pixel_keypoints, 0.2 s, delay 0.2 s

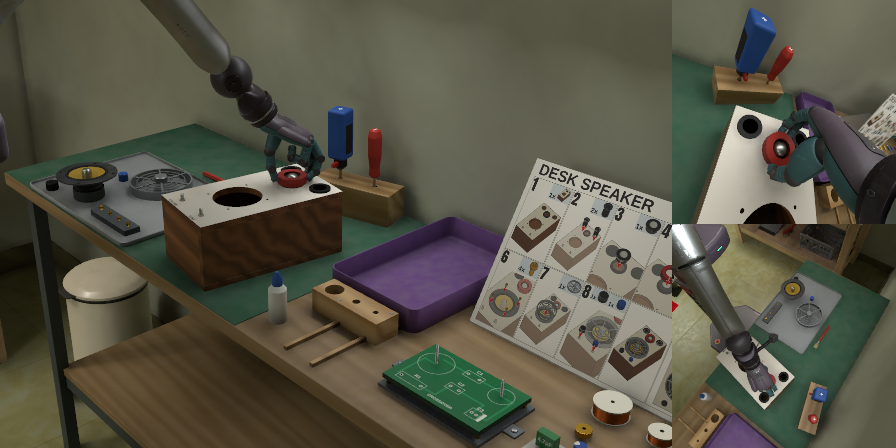R -85 -97 1769, -1 90 44, 96 -10 24, 51, tips 16 13 124, 24 79 125, 6 79 125, -10 42 56, -22 42 51. Base. Camera 821, 1 -90 -43

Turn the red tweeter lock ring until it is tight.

R454337500443421511468428489t501513499i499491499m500490498r500501500l500500500 B500500500
